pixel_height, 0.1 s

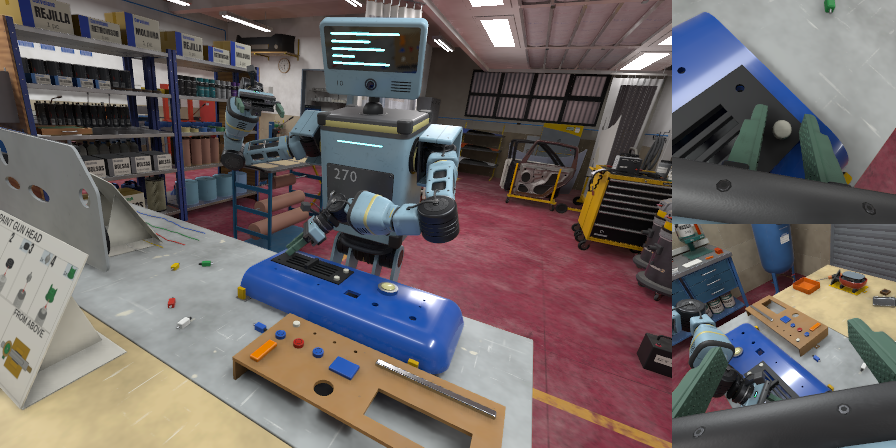R -221 26 1066, 38 29 -88, -91 -5 -41, 110. L -112 435 980, -72 69 -7, -10 0 100, 31. Base. Camera 479, 3 33 94, 100 -8 0

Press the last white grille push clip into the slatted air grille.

R261110452500500500500 L290247046500500500500 B500500500
